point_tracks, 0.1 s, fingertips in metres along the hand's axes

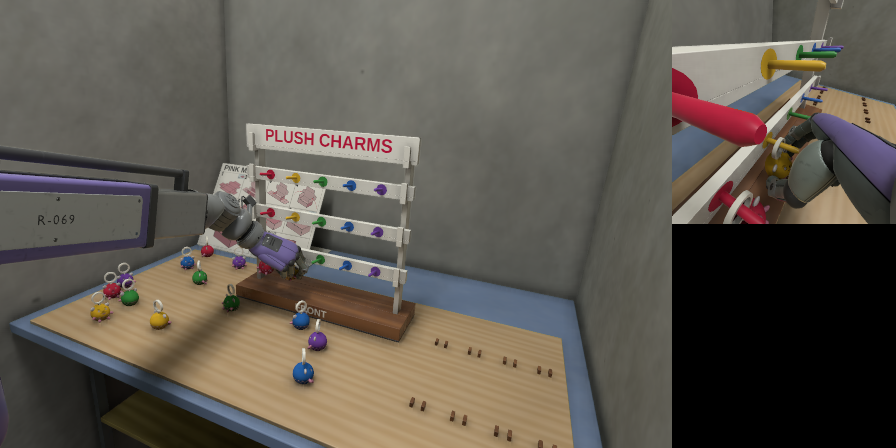R -110 111 985, 10 67 73, 96 12 -25, 35, tips 15 21 122, 24 72 123, 6 71 123, -8 28 65, -17 31 56. Base. Camera 515, 4 -95 -30
0: (279.2, 237.0, 0.897)
1: (278.6, 267.6, 0.992)
2: (300.2, 271.1, 0.978)
3 thumb: (0.015, 0.021, 0.122)
4 index: (0.024, 0.072, 0.123)
5 middle: (0.006, 0.071, 0.123)
6 ring: (-0.008, 0.028, 0.065)
7 little: (-0.017, 0.031, 0.056)
base: (0.000, 0.000, 0.000)

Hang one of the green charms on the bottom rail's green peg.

0: (279.2, 237.0, 0.897)
1: (278.7, 267.6, 0.992)
2: (300.1, 271.1, 0.978)
3 thumb: (0.015, 0.022, 0.122)
4 index: (0.024, 0.071, 0.123)
5 middle: (0.006, 0.073, 0.123)
6 ring: (-0.008, 0.028, 0.068)
7 little: (-0.017, 0.032, 0.060)
